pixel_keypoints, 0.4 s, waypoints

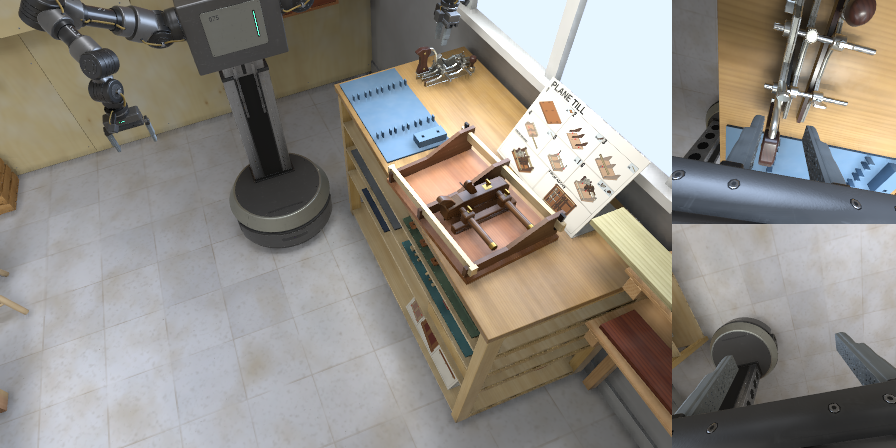R -667 -272 1558, 9 61 79, -94 31 -13, 110. L 415 -732 1847, -7 65 75, 34 73 -60, 44. Base. Camera 1216, -9 -61 -79

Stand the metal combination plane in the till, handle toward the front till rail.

R285335500 L620177507616227507608217507 B500500500
